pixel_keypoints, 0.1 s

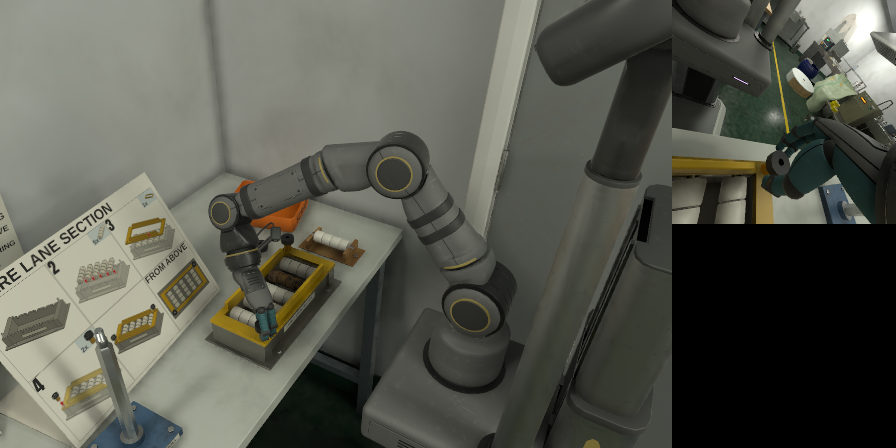R -134 185 992, -3 81 58, 41 54 -73, 34, tips 13 15 104, 20 62 105, 5 62 105. Base. Camera 1582, 3 -81 -58

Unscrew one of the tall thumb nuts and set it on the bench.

R423573500431631504422665495t499500500i500500500m500501500 B500500500
